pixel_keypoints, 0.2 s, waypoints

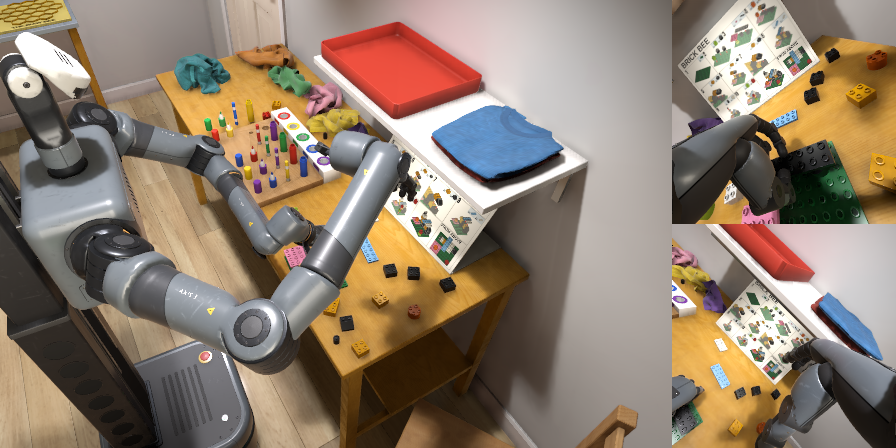R 94 -47 1024, -1 69 72, 73 -49 48, 96, tips 17 -13 122, 29 106 123, 6 107 125, -18 107 121. L -24 98 1290, -1 69 72, -78 44 -44, 7, tips 17 -29 107, 25 -62 109, 6 -44 67, -13 -41 60. Base. Camera 1045, 1 -69 -72

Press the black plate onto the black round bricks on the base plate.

R548399500t500500500 L490509499487557500493552497t501498499i500502499m500500500r500500500 B500500500
